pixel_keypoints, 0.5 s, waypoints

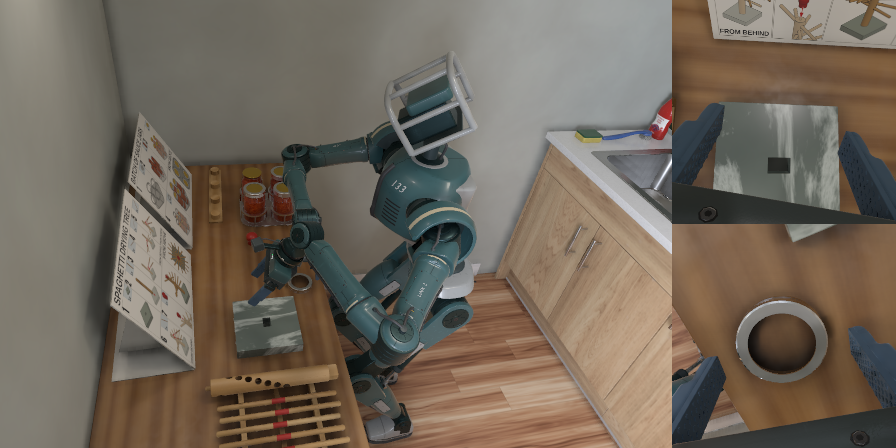R -106 150 1466, -11 77 63, -99 -3 -14, 91. L -197 153 1219, -63 62 46, -5 -63 77, 85. Base. Camera 1082, 10 -78 -62

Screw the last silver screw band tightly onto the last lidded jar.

R466540514482585513445585514 L448549500 B500500500
